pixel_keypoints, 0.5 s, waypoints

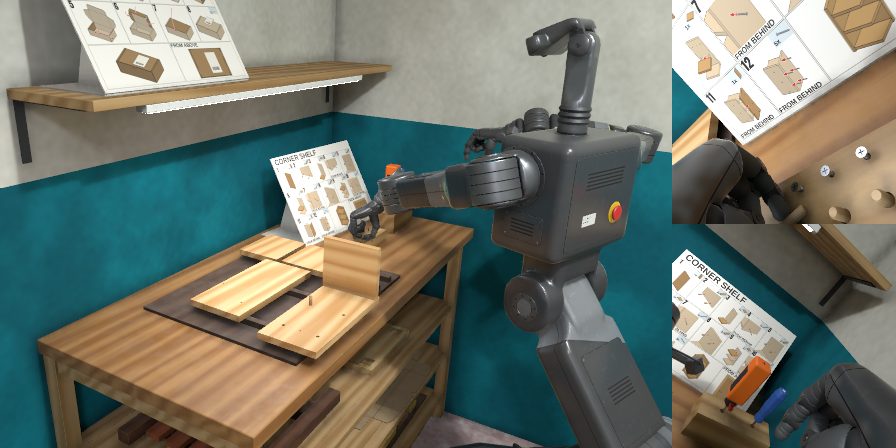R 419 -199 1782, -37 75 55, -70 -61 37, 8, tips 15 30 124, 15 64 126, 6 44 75, -10 41 66, -21 39 60. L 79 52 1812, -9 98 18, 95 14 -28, 0, tips 17 -35 106, 19 -53 107, 6 -43 67, -10 -41 59, -21 -40 54. Base. Camera 689, 3 -94 -34

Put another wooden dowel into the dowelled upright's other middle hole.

R654349498638403497629393499t501500500i499500500m500500500r500500500l501500499 L528456494528514494519511496t500500499i500502499m500499499r499498498l500500500 B500500500
